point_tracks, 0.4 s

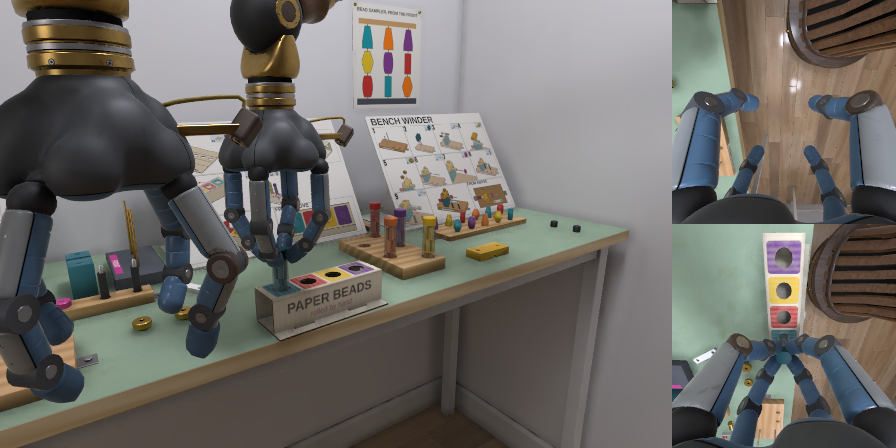R -75 34 571, 2 97 25, -19 25 -95, 16, tips 0 -18 177, 18 0 177, 0 18 178, -18 0 178. L -159 78 326, 2 97 25, 98 3 -18, 99, tips 0 60 179, 60 0 178, 0 -60 179, -60 0 179. Base. Camera 283, -2 -97 -25
0: (273.3, 157.4, 0.541)
1: (282.4, 244.7, 0.588)
2: (273.9, 253.2, 0.554)
3: (0.000, -0.018, 0.177)
4: (0.018, 0.000, 0.177)
5: (0.000, 0.018, 0.178)
6: (-0.018, 0.000, 0.178)
10: (99.3, 167.8, 0.296)
11: (197.9, 332.7, 0.315)
12: (56.2, 321.4, 0.337)
13: (0.000, 0.060, 0.179)
14: (0.060, 0.000, 0.178)
15: (0.000, -0.060, 0.179)
16: (-0.060, 0.000, 0.179)
base: (0.000, 0.000, 0.000)

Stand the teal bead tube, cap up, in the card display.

0: (274.3, 171.0, 0.545)
1: (281.4, 258.5, 0.585)
2: (276.7, 263.6, 0.566)
3: (0.000, -0.015, 0.175)
4: (0.013, 0.000, 0.174)
5: (0.000, 0.013, 0.175)
6: (-0.013, 0.000, 0.175)
10: (98.9, 167.7, 0.296)
11: (197.6, 332.7, 0.315)
12: (55.9, 321.4, 0.337)
13: (0.000, 0.059, 0.179)
14: (0.060, -0.001, 0.179)
15: (0.000, -0.059, 0.179)
16: (-0.060, 0.000, 0.178)
